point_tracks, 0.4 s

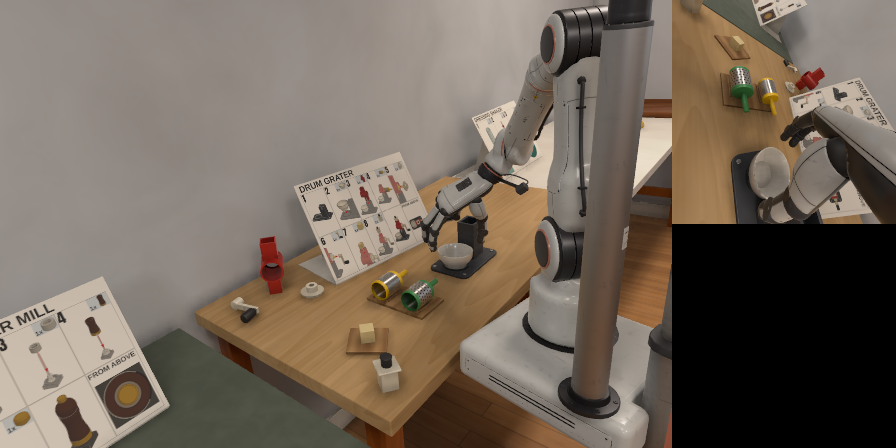R 330 45 1314, 8 82 56, -99 10 -1, 111, tips 21 0 177, 34 133 178, 9 132 178, -14 57 88, -31 56 82. Base. Camera 1480, -11 -92 -37
0: (458.0, 202.3, 1.246)
1: (478.8, 236.8, 1.314)
2: (431.5, 241.8, 1.313)
3: (0.021, 0.000, 0.177)
4: (0.034, 0.133, 0.178)
5: (0.009, 0.132, 0.178)
6: (-0.014, 0.057, 0.088)
7: (-0.031, 0.056, 0.082)
base: (0.000, 0.000, 0.000)

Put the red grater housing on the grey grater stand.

0: (457.9, 201.0, 1.244)
1: (478.9, 235.7, 1.312)
2: (431.4, 240.8, 1.310)
5: (0.009, 0.133, 0.178)
6: (-0.014, 0.057, 0.093)
7: (-0.030, 0.056, 0.085)
